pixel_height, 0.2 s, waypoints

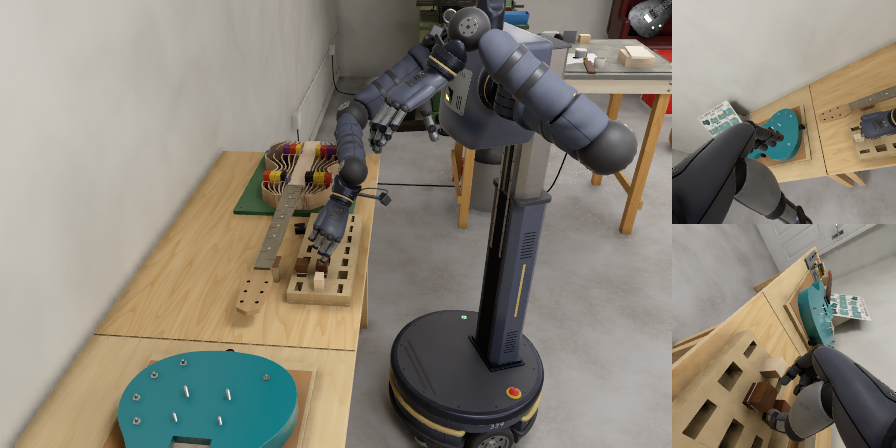R -56 791 1156, -42 91 5, -12 0 -99, 21, tips 15 22 124, 15 72 125, 7 43 75, -10 40 66, -21 39 59. L 117 414 985, 0 100 0, 97 0 23, 96, tips 15 12 123, 21 -106 124, 4 -106 125, -13 -107 122, -28 -104 102. Base. Camera 877, -2 52 85, 100 3 0

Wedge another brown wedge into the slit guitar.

R322254084499500500501t500500500i501500500m500500500l500500500 L403138463500502500500 B500500500
